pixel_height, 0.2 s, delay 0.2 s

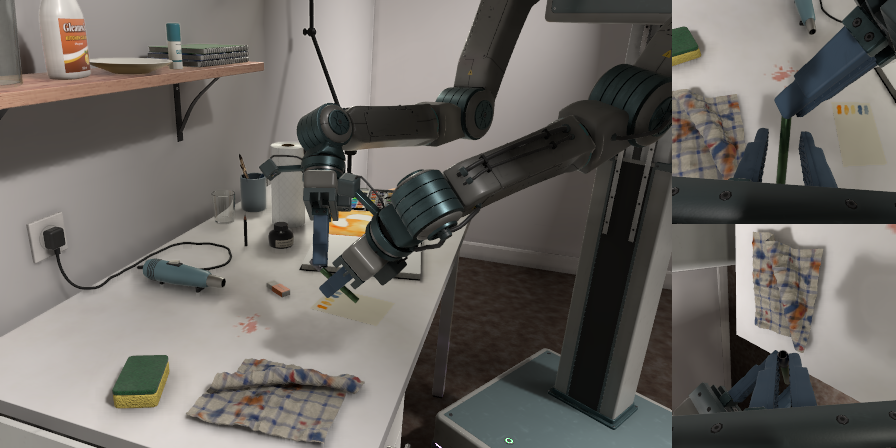R -16 330 746, -1 82 -57, 6 57 82, 9. L 9 357 724, -51 73 45, 54 -13 83, 30. Camera 501, 1 35 94, 100 -2 0

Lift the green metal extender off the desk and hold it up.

R319258171500500500491 L336281144500500500470
